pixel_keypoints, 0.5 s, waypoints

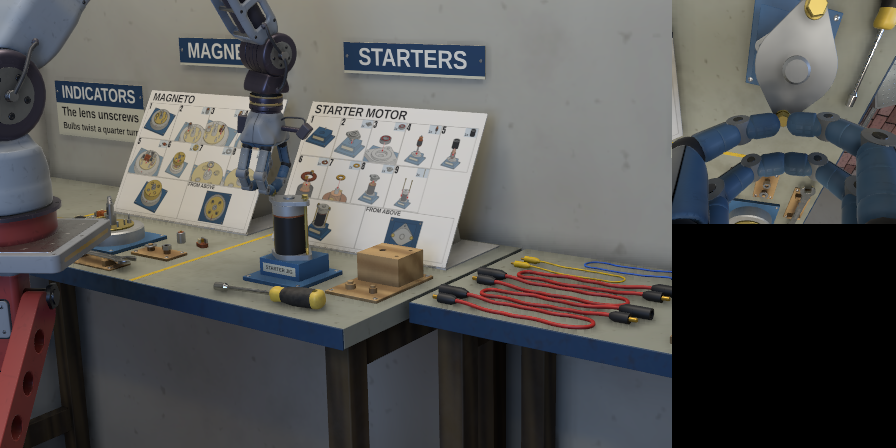R -131 -57 2013, -5 96 28, -40 23 -89, 4, tips 18 -10 130, 18 10 130, -18 5 129, -18 -5 130. Base. Camera 573, -4 -97 -24

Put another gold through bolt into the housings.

R431356500435450502424455502t500499500i500500501m500500500r500500500 B500500500
